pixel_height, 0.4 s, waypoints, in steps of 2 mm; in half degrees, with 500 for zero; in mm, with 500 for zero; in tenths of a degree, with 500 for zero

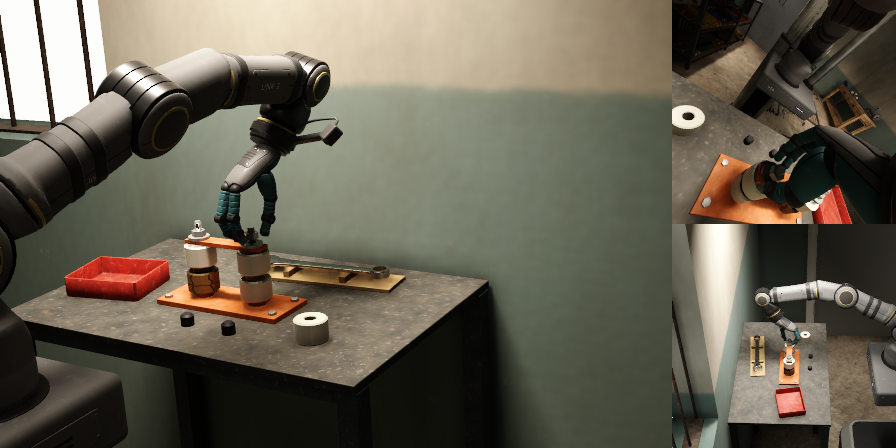R -138 409 1373, 0 100 0, -81 1 -58, 26, tips 13 20 104, 20 59 105, 5 59 105. Base. Camera 1319, -2 28 96, 100 6 0

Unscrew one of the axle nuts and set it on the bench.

R251231455500585500501t500500500i500501500m500500500 B500500500
